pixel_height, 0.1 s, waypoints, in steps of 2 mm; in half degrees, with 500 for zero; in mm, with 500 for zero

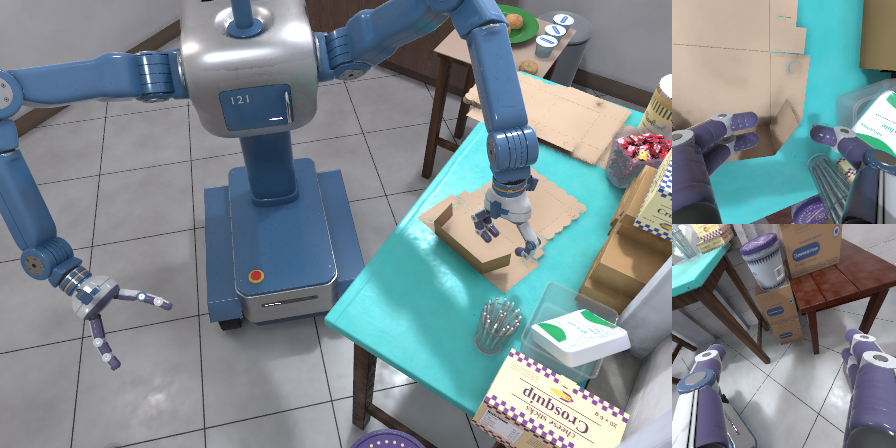R -415 941 470, 74 48 -47, -62 24 -75, 126, tips 0 -75 146, 12 74 147, -12 74 147. L 326 842 606, 14 97 -19, 59 -23 -77, 51, tips 0 35 131, 12 -33 132, -12 -33 133. Camera 1618, -1 78 62, 100 2 0

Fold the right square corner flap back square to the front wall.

R139332339500500500500 L500259366497500497500t500500500i500500500m500500500
